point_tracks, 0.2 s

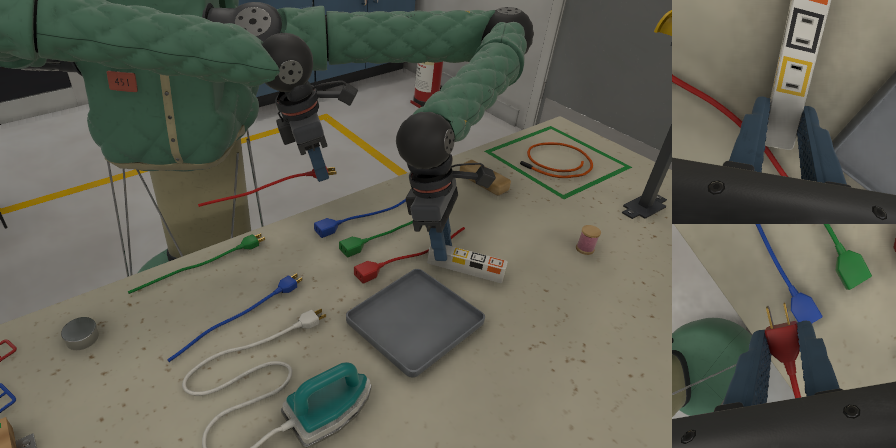R -28 -99 994, 24 73 64, 21 60 -77, 23. L 186 42 966, 23 82 52, -39 57 -72, 23. Camera 1462, 0 -79 -62
0: (300.1, 110.5, 0.917)
1: (317.0, 161.8, 1.010)
2: (321.4, 174.4, 0.977)
10: (432.1, 188.3, 0.904)
11: (438.7, 254.8, 0.950)
12: (445.0, 240.0, 0.981)

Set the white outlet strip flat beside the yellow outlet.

0: (300.1, 110.3, 0.917)
1: (318.2, 164.9, 1.002)
2: (320.2, 170.8, 0.986)
10: (432.0, 188.1, 0.904)
11: (440.5, 250.5, 0.959)
12: (443.4, 243.7, 0.973)
